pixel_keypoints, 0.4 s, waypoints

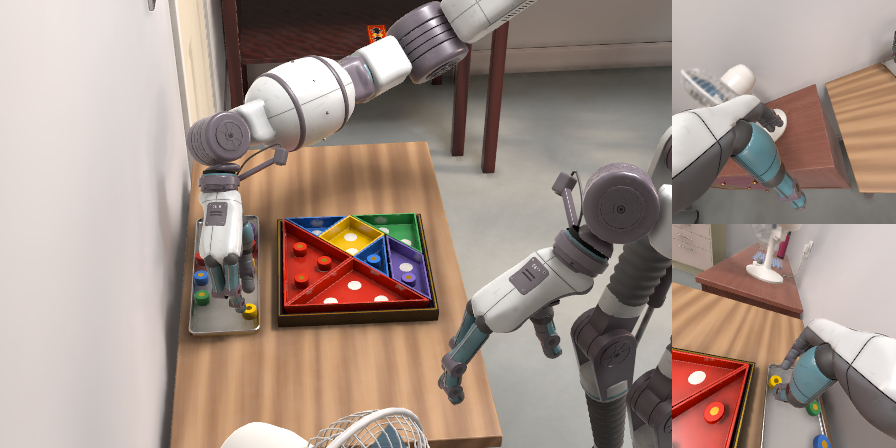R -151 112 1639, 19 83 52, -22 55 -80, 15, tips 21 33 153, 23 83 155, 9 54 92. L 202 170 1231, 1 79 61, 91 -26 31, 119, tips 21 13 152, 30 -130 154, 6 -130 154. Base. Camera 1132, -1 -79 -61

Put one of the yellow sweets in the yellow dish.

R390528510412606511404629508t500500500i500500500m500500500 L673596500t500500500 B500500500
